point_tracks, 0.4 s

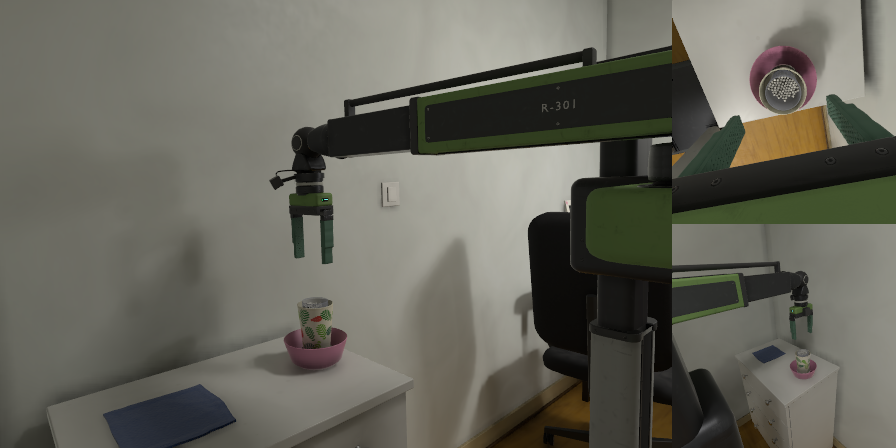R -54 73 1013, 4 99 10, -62 -6 78, 100. Camera 426, -4 -99 -10
0: (309.4, 202.6, 1.001)
1: (327.4, 257.5, 0.967)
2: (297.3, 251.7, 1.060)

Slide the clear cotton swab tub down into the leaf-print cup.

done
